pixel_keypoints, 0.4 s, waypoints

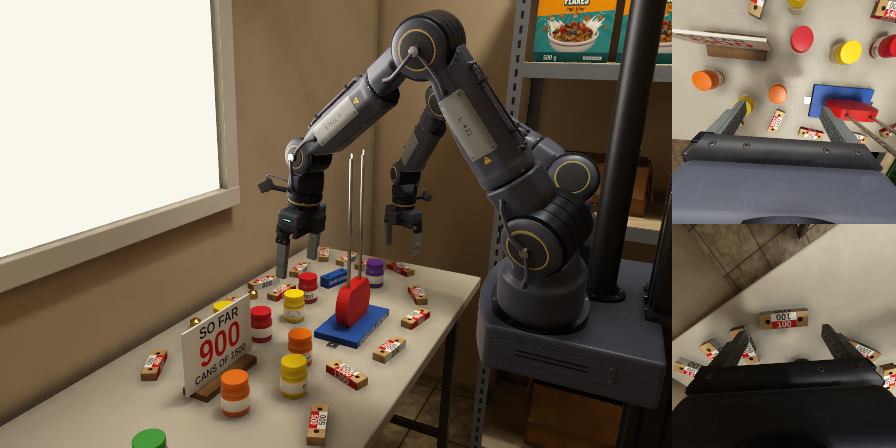R 195 68 1622, -1 96 29, 60 24 -76, 107. L -78 78 1102, -12 93 35, 46 -26 85, 107. Base. Camera 626, 1 -95 -30

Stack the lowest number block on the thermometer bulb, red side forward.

R565505511549552511578572512 L467473500476542500444571500 B500500500
